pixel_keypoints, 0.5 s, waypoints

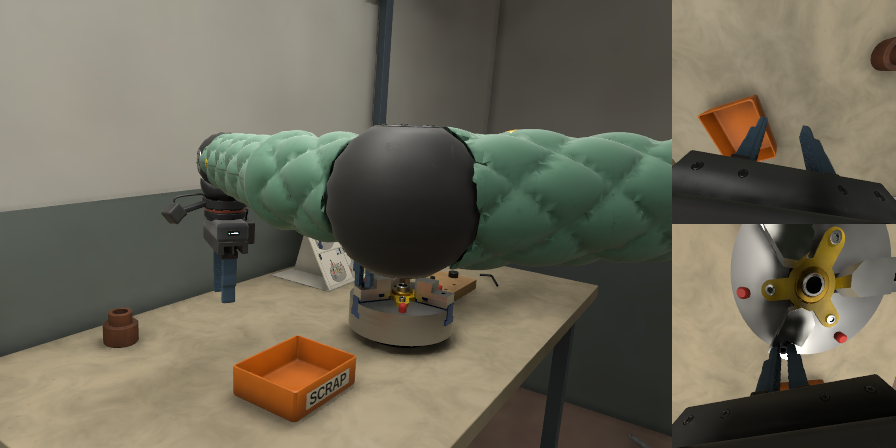R 54 108 1078, -4 98 21, 88 13 -46, 10. L -181 106 903, -5 98 21, -41 -21 89, 46. Base. Camera 451, 5 -98 -21

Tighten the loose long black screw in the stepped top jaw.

R529490505526579506526583501 L389488500384587500393606500 B500500500
